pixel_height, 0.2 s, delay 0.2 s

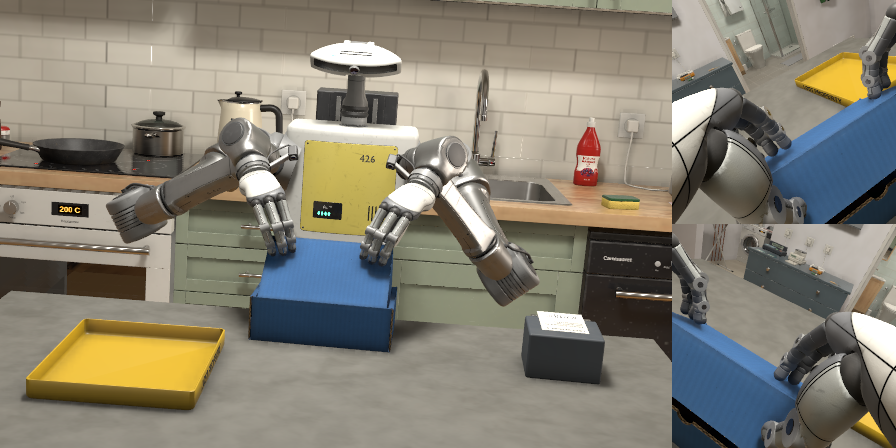R -65 413 1822, 32 93 -16, 12 -21 -97, 45, tips 14 22 134, 24 80 135, 7 86 135, -11 84 131. L 97 415 1807, -34 93 -10, 31 21 93, 54, tips 14 -21 133, 25 -90 135, 6 -93 135, -11 -91 131. Base. Camera 559, 1 20 98, 100 -6 0

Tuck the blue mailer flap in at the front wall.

R284249138475500502489t500506499i500495500m500496500r500499500 L373256137474501503488t500493500i500506500m500507500r500502500 B500500500
